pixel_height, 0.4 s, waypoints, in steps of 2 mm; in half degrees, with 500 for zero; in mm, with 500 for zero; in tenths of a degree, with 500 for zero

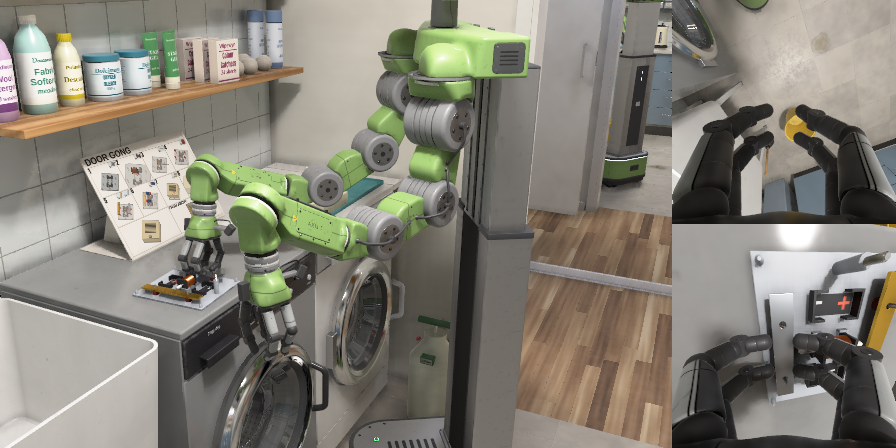R -336 705 1597, -7 98 -17, -40 -19 -90, 20, tips 18 -19 130, 18 17 130, -18 17 131, -18 -19 130. L -118 624 1091, 5 100 -6, 63 -8 -77, 24, tips 18 20 147, 18 -20 147, -18 -20 146, -18 20 146. Base. Camera 1573, 0 34 94, 100 0 0

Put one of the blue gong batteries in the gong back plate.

R200272435500500500504t500499500i500503500m500503500r500499500 L268346475500500500499t500500500i500500500m500500500r500500500 B500500500
